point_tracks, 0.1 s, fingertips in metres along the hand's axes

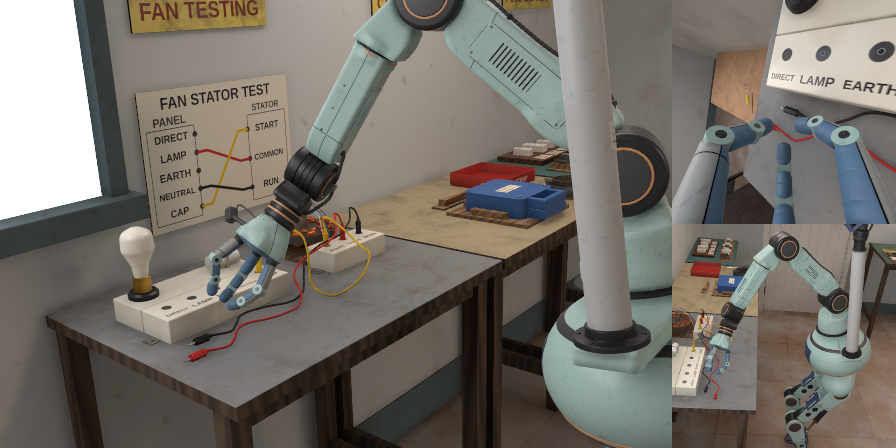R -185 119 1202, -58 81 -7, 69 54 49, 28, tips 0 -22 147, 19 11 146, -19 11 147. Base. Camera 517, -5 -96 -28
0: (266.2, 235.5, 1.211)
1: (212.9, 286.8, 1.191)
2: (234.9, 300.9, 1.214)
3 thumb: (0.000, -0.022, 0.147)
4 index: (0.019, 0.011, 0.146)
5 middle: (-0.019, 0.011, 0.147)
base: (0.000, 0.000, 0.000)

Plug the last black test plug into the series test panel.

0: (253.5, 245.9, 1.203)
1: (199.1, 297.0, 1.185)
2: (221.7, 311.2, 1.208)
3 thumb: (0.000, -0.023, 0.147)
4 index: (0.020, 0.011, 0.147)
